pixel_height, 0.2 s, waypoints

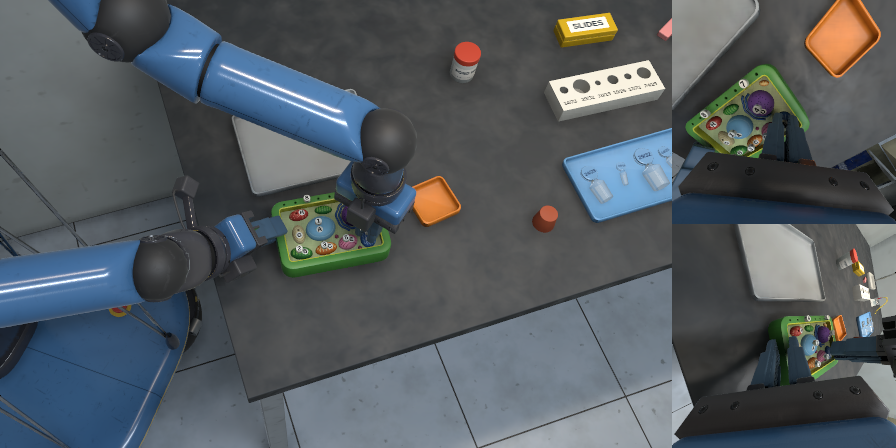R -57 967 475, 56 63 54, 67 -73 15, 16. L 83 956 477, 0 100 0, 84 0 -54, 8. Camera 1004, 3 89 45, 100 -4 0

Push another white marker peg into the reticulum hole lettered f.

R268233027499498504499 L368230040500500500497
